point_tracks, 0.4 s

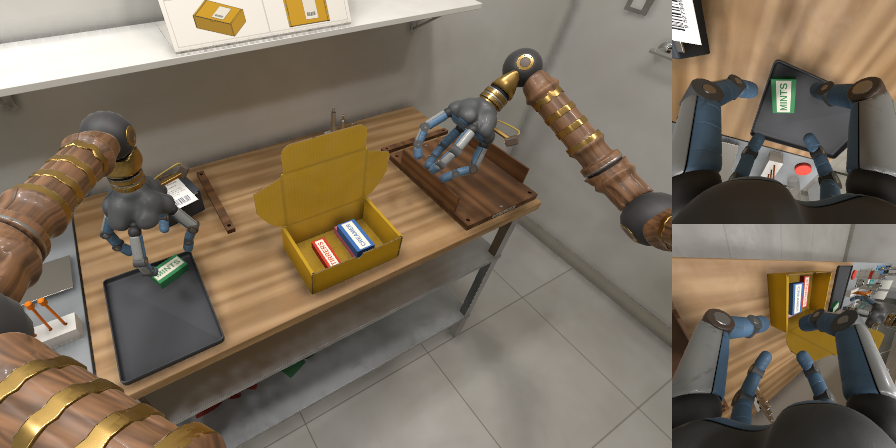R 235 -144 936, -64 73 25, -76 -63 -11, 64, tips 0 -42 179, 42 0 179, 0 42 179, -42 0 178. L -390 50 849, -3 70 71, 99 -6 10, 103, tips 0 61 179, 61 0 179, 0 -61 179, -61 0 179. Base. Camera 1607, 3 -70 -72
0: (468.5, 124.2, 0.906)
1: (445.2, 174.8, 0.941)
2: (419.5, 152.1, 0.931)
3: (0.000, -0.042, 0.179)
4: (0.042, 0.000, 0.179)
5: (0.000, 0.042, 0.179)
6: (-0.042, 0.000, 0.178)
10: (139.0, 205.9, 0.763)
11: (186.0, 244.1, 0.855)
12: (127.7, 247.8, 0.843)
13: (0.000, 0.061, 0.179)
14: (0.061, 0.000, 0.179)
15: (0.000, -0.061, 0.179)
16: (-0.061, 0.000, 0.179)
base: (0.000, 0.000, 0.000)

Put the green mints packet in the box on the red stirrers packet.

0: (468.6, 124.3, 0.906)
1: (445.3, 174.9, 0.941)
2: (419.6, 152.2, 0.931)
3: (0.000, -0.042, 0.178)
10: (146.0, 219.8, 0.791)
11: (187.5, 255.6, 0.882)
12: (137.8, 258.9, 0.871)
13: (0.000, 0.053, 0.179)
14: (0.053, 0.000, 0.179)
15: (0.000, -0.053, 0.179)
16: (-0.053, 0.000, 0.179)
